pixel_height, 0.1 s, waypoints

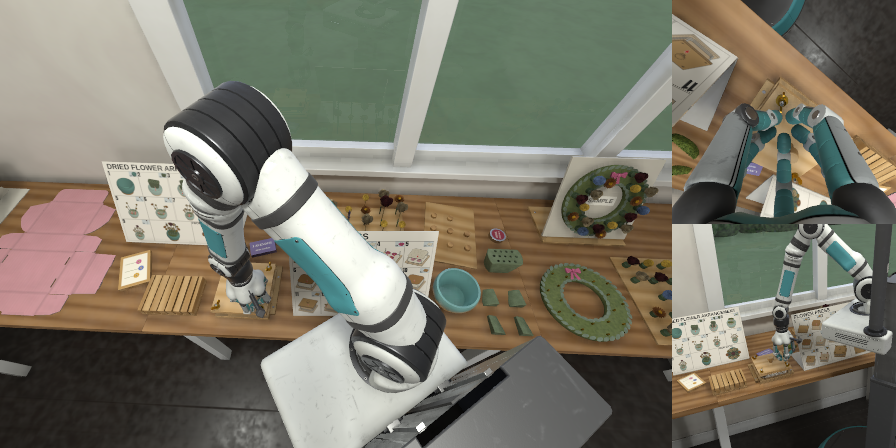R -239 834 319, 0 100 0, -94 0 34, 19, tips 0 -17 146, 17 -6 146, 10 14 146, -10 14 146, -17 -6 146. Base. Camera 942, 0 82 58, 100 0 0

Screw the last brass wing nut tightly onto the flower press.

R253298105500483500499t500500500i500500500m500499500r500501500l501500498 B500500500
